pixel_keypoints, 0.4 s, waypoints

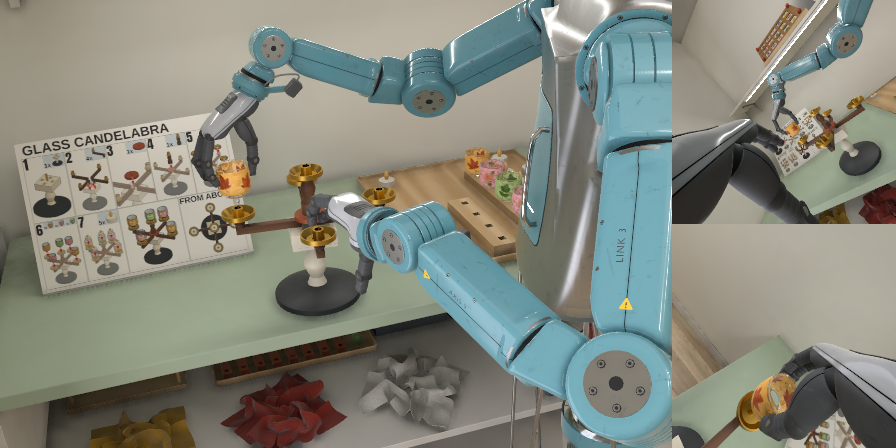R -178 -86 1357, 10 89 45, -90 27 -34, 50, tips 15 13 124, 24 78 125, 7 78 125. L 6 36 1087, -24 55 80, 49 78 -39, 96, tips 15 12 123, 21 -106 124, 4 -106 125. Base. Camera 763, -8 -90 -44

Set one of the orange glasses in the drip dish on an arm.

R385332503412426502381438505t501511499i499494499m500495499 L526462500 B500500500
